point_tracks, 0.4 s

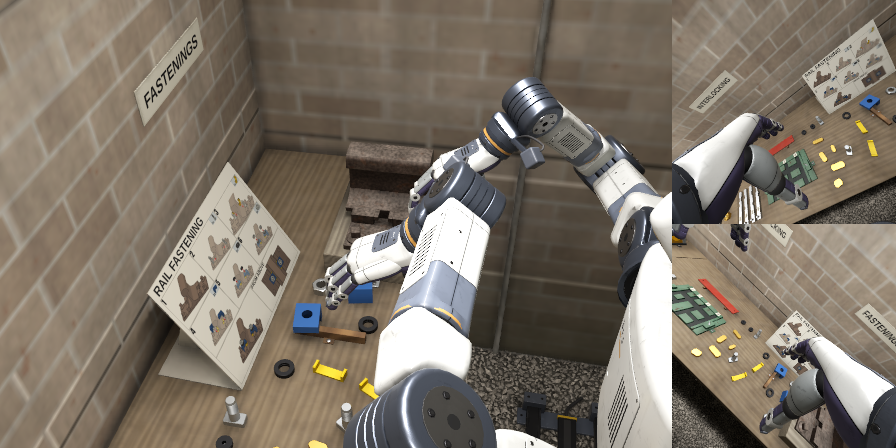R 193 -12 1177, 0 79 61, -100 1 -2, 96, tips 15 -12 123, 21 106 124, 4 106 125, -13 107 122, -28 104 102. L 60 98 969, 6 75 66, 97 12 -21, 96, tips 15 12 123, 21 -106 124, 4 -106 125, -13 -107 122, -28 -104 102. Base. Camera 1223, -6 -75 -66
0: (458.8, 154.8, 1.104)
1: (485.4, 215.6, 1.179)
2: (416.1, 216.4, 1.176)
3: (0.015, -0.012, 0.123)
4: (0.021, 0.106, 0.124)
5: (0.004, 0.106, 0.125)
6: (-0.013, 0.107, 0.122)
7: (-0.028, 0.104, 0.102)
10: (377.4, 229.6, 0.890)
11: (420.8, 300.2, 0.957)
12: (337.7, 288.6, 0.982)
13: (0.015, 0.012, 0.123)
14: (0.021, -0.106, 0.124)
15: (0.004, -0.106, 0.125)
16: (-0.013, -0.107, 0.122)
17: (-0.028, -0.104, 0.102)
base: (0.000, 0.000, 0.000)

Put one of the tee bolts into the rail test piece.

0: (441.1, 165.2, 1.087)
1: (469.1, 223.4, 1.166)
2: (399.5, 227.2, 1.159)
10: (377.6, 229.9, 0.890)
11: (421.0, 300.5, 0.957)
12: (337.9, 288.9, 0.982)
